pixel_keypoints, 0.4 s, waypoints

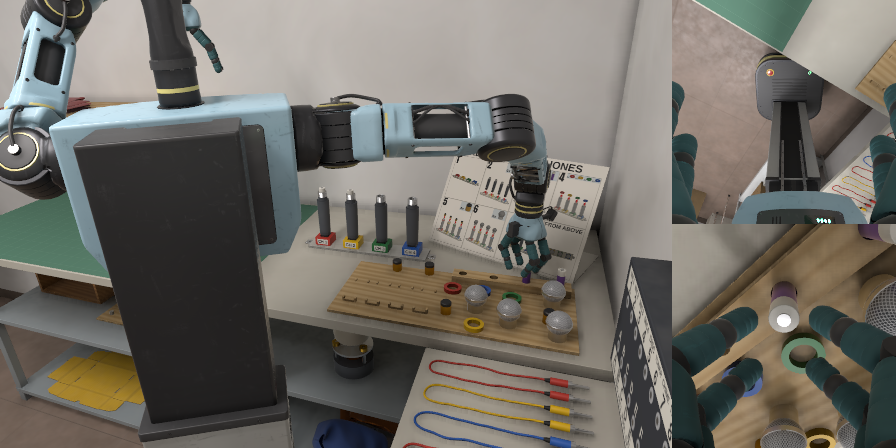R 442 99 1155, 6 91 40, 49 33 -81, 29, tips 18 -23 131, 19 22 131, -19 22 131, -19 -22 131. L -335 -355 1109, 6 91 40, 99 -11 11, 112, tips 19 66 131, 19 -66 131, -19 -66 131, -19 66 131. Base. Camera 1441, -6 -91 -40

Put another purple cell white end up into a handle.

R689495501675556504693570499t500500500i500501500m500500500r500500500 L343181500382264500324270500 B501500500
